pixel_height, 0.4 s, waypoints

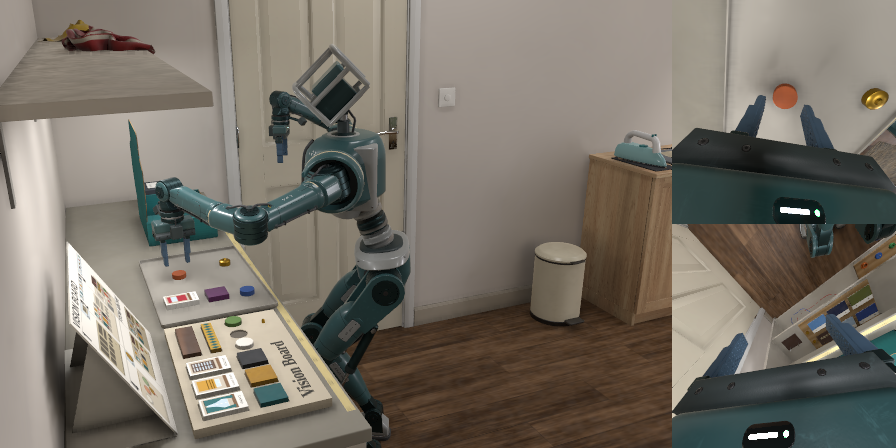R -209 563 2418, 0 100 0, -7 0 -100, 110. L -468 708 1758, 0 100 0, 89 0 45, 50. Base. Camera 767, -1 33 95, 100 2 0

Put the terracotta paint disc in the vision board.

L178270023 B500500500
